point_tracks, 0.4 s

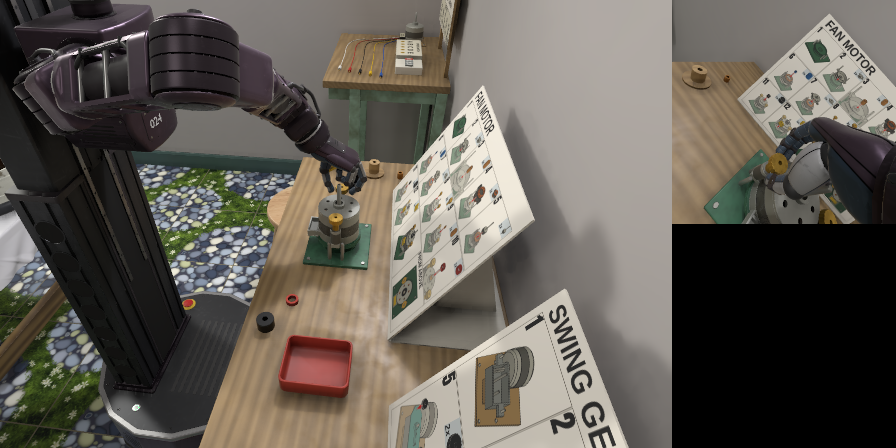R 10 -70 831, -1 78 63, 100 -3 5, 26, tips 15 20 104, 20 59 105, 6 60 105, -8 35 48, -18 34 43. Base. Camera 578, 0 -78 -63
0: (341.4, 130.2, 0.756)
1: (328.5, 187.2, 0.830)
2: (352.1, 186.6, 0.832)
3: (0.015, 0.020, 0.104)
4: (0.020, 0.059, 0.105)
5: (0.006, 0.060, 0.105)
6: (-0.008, 0.035, 0.048)
7: (-0.018, 0.034, 0.043)
base: (0.000, 0.000, 0.000)

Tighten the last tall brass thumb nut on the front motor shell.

0: (341.2, 130.2, 0.756)
1: (328.4, 189.2, 0.825)
2: (352.2, 184.3, 0.838)
3: (0.014, 0.018, 0.104)
4: (0.020, 0.060, 0.105)
5: (0.006, 0.061, 0.105)
6: (-0.009, 0.035, 0.051)
7: (-0.018, 0.034, 0.046)
base: (0.000, 0.000, 0.001)
